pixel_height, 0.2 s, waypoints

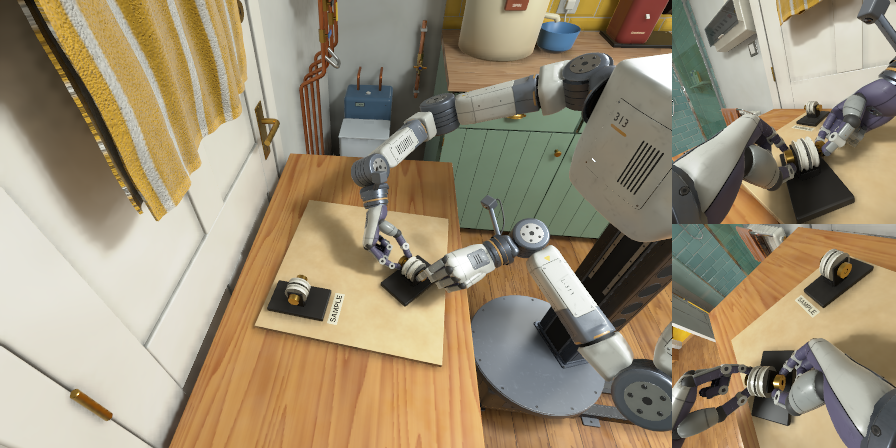R 126 670 539, 71 51 -49, -70 44 -56, 11, tips 14 29 124, 16 64 125, 7 45 62, -10 43 56, -22 42 51. L 174 667 489, -65 74 13, 66 48 58, 9, tips 15 -31 124, 15 -64 125, 6 -45 63, -10 -43 56, -22 -42 51. Camera 730, -3 71 70, 100 4 0

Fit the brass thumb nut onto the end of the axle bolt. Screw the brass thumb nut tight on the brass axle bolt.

R400259059521500475489t501507499i501494499m500500500r500500500l500500500 L425275062487500516491t502484495i503518494m500500500r500500500l500500500
